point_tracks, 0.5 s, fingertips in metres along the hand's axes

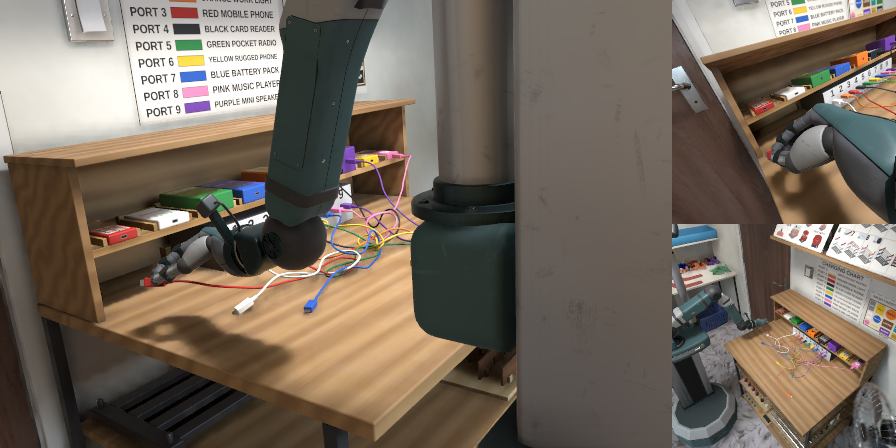R -238 71 819, -85 51 13, -6 -34 94, 0, tips 18 40 124, 23 51 123, 6 57 125. Base. Camera 1117, -8 -96 -25
0: (233.8, 230.2, 0.803)
1: (160.2, 278.1, 0.809)
2: (163.3, 271.9, 0.828)
3 thumb: (0.018, 0.040, 0.124)
4 index: (0.023, 0.051, 0.123)
5 middle: (0.006, 0.057, 0.125)
base: (0.000, 0.000, 0.000)

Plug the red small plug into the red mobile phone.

0: (237.9, 223.8, 0.823)
1: (156.7, 252.1, 0.828)
2: (163.5, 253.9, 0.847)
3 thumb: (0.013, 0.055, 0.118)
4 index: (0.023, 0.050, 0.123)
5 middle: (0.005, 0.046, 0.120)
